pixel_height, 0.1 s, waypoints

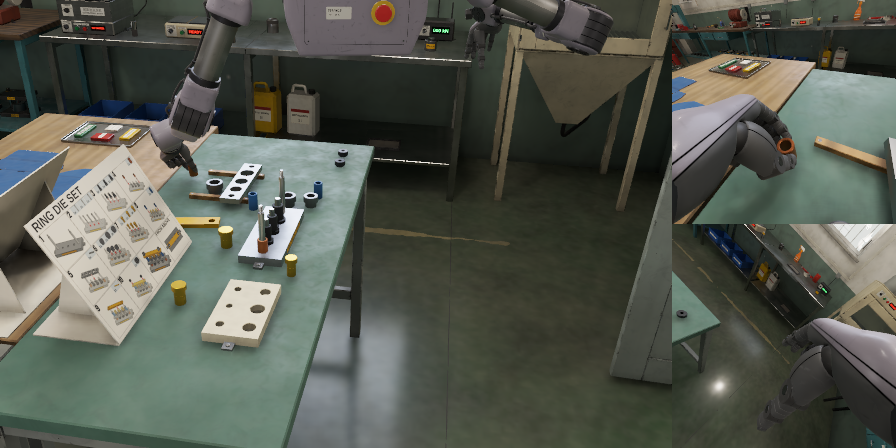R 417 492 1903, 0 100 0, -10 0 100, 96, tips 15 -12 123, 26 105 124, 5 106 125, -16 106 122, -40 102 103. L -430 822 1844, 41 87 28, 57 0 -82, 18, tips 15 -31 124, 22 -64 125, 5 -64 125, -11 -41 63, -27 -38 56. Base. Camera 869, 1 48 88, 100 -2 0

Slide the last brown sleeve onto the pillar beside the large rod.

R475058377 L198156090500519502486t502476491i499513496m500514494r500500496l500500498 B500500500
